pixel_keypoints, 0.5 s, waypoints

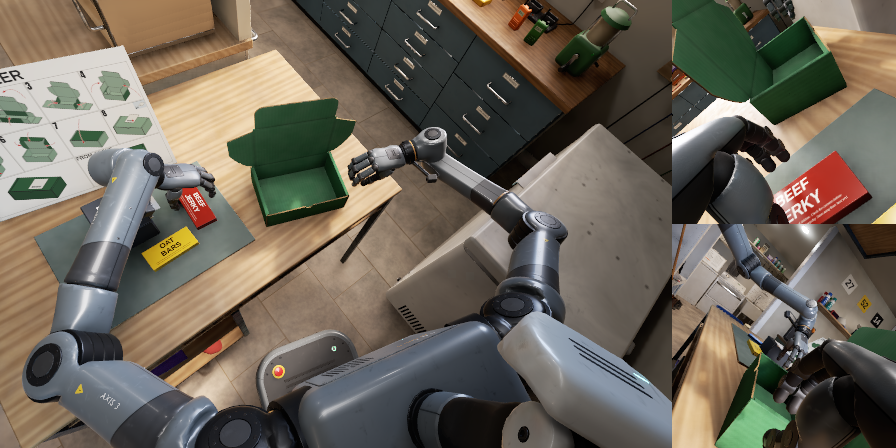R 68 -121 906, -67 45 59, -68 -5 -73, 26, tips 17 25 123, 25 68 124, 6 68 125, -14 68 121. L -371 -67 832, -19 41 89, -79 48 -38, 73, tips 17 -2 123, 28 -91 124, 6 -92 125, -17 -91 121. Base. Camera 1645, 20 -40 -89

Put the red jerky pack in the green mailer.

R555398501529437504517433497t500500500i500500500m500500500r500501500 L350435547344482542376458540t500500500i500500500m500500500r500500500 B500500500
